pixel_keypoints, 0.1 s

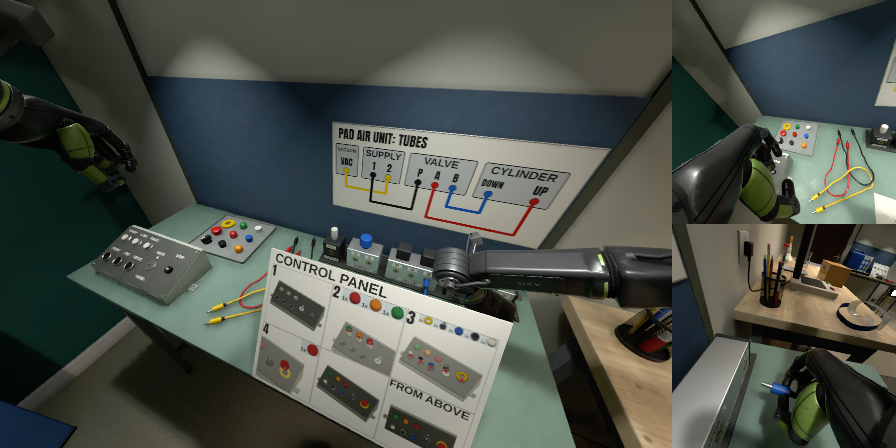R 364 220 552, 23 55 80, 80 36 -47, 2, tips 17 34 106, 19 58 108, 6 46 62, -10 43 55, -22 43 50. L -335 -71 366, 28 71 65, 34 56 -76, 21, tips 17 -22 106, 17 -72 107, 6 -44 74, -10 -40 66, -21 -39 59. Base. Head 0 37. Camera 577, 0 -80 -60

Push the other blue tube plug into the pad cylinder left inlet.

R645610536624627531631630541t501509495i501491495m500500500r500500501l500499500 L214319504291443498301425508t500500500i500500500m500500500r500500500l500500500 B500500500
